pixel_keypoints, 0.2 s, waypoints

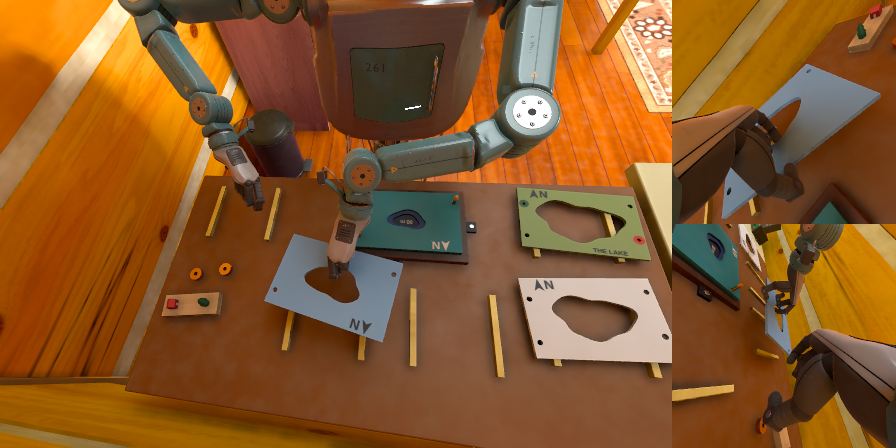R -203 -46 711, -4 80 60, 61 50 -62, 32, tips 16 14 109, 16 80 109, 6 44 74. L 19 79 668, 11 46 88, 32 -86 40, 25, tips 16 -20 107, 16 -74 107, 6 -45 63. Base. Camera 722, -12 -45 -89

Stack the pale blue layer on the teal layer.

R407400500409462503420479497t500500500i500500500m500500500 L518490512523518506519536515t501486496i502514495m500500500 B499500500
